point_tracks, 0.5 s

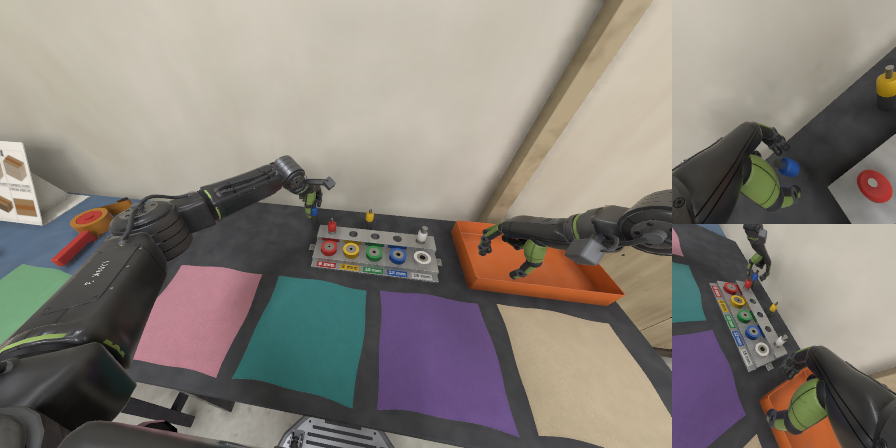R 345 77 470, 1 72 69, -41 -63 66, 52, tips 15 13 125, 24 80 126, 6 81 126, -10 40 66, -21 39 59. L -77 -50 759, 0 73 68, -26 66 -71, 52, tips 15 -14 124, 24 -80 126, 6 -80 125, -10 -40 66, -22 -39 59. Base. Head 9 43. Camera 1398, 0 -72 -69
0: (534.5, 217.4, 0.387)
1: (515.7, 273.0, 0.446)
2: (484.9, 247.7, 0.493)
3: (0.015, 0.013, 0.125)
4: (0.024, 0.080, 0.126)
5: (0.006, 0.081, 0.126)
6: (-0.010, 0.040, 0.066)
7: (-0.021, 0.039, 0.059)
10: (309.6, 177.2, 0.677)
11: (308.7, 214.8, 0.734)
12: (315.7, 201.9, 0.784)
13: (0.015, -0.014, 0.124)
14: (0.024, -0.080, 0.126)
15: (0.006, -0.080, 0.125)
16: (-0.010, -0.040, 0.066)
17: (-0.022, -0.039, 0.059)
base: (0.000, 0.000, 0.000)
head: (0.150, 0.758)

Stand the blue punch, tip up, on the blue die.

0: (534.5, 217.5, 0.386)
1: (515.8, 273.1, 0.446)
2: (484.9, 247.7, 0.493)
5: (0.006, 0.080, 0.126)
6: (-0.010, 0.041, 0.065)
7: (-0.022, 0.039, 0.059)
10: (309.6, 177.5, 0.678)
11: (309.4, 213.9, 0.738)
12: (315.2, 203.1, 0.781)
13: (0.015, -0.020, 0.124)
14: (0.024, -0.075, 0.126)
15: (0.006, -0.075, 0.125)
17: (-0.021, -0.039, 0.059)
